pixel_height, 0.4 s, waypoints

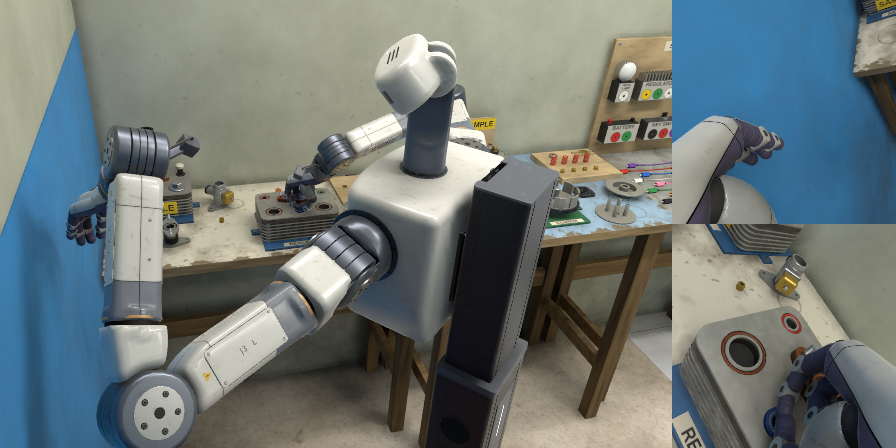R -67 802 1389, -1 100 0, -72 -1 70, 0, tips 17 41 105, 21 50 106, 6 45 63, -10 43 56, -22 41 51. L -320 539 806, 0 100 1, 79 0 -61, 96, tips 15 12 123, 21 -106 124, 4 -106 125, -13 -107 122, -28 -104 102. Base. Camera 879, 2 52 86, 100 -3 0

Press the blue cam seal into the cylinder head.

R299199108500499499501t502508496i499492497m500501499r500500500l500500500 L118246339500500500500 B500500500
